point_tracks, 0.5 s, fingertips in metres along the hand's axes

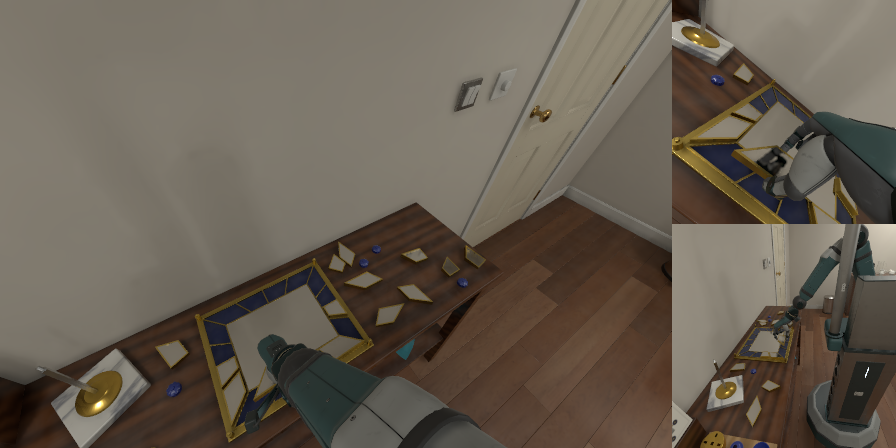R -130 317 584, -6 76 65, -54 -57 62, 27, tips 15 17 124, 16 73 125, 7 45 63. Base. Head 57 46. Camera 1514, 0 -70 -72
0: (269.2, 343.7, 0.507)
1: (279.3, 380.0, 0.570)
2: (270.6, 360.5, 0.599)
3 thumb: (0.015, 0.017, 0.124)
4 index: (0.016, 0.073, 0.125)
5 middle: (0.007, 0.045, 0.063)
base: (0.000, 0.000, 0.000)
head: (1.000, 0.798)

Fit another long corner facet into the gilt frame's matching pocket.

0: (269.1, 343.7, 0.507)
1: (277.8, 376.7, 0.574)
2: (271.9, 363.5, 0.594)
3 thumb: (0.016, 0.028, 0.123)
4 index: (0.017, 0.063, 0.123)
base: (-0.067, 0.000, 0.004)
head: (0.999, 0.798)
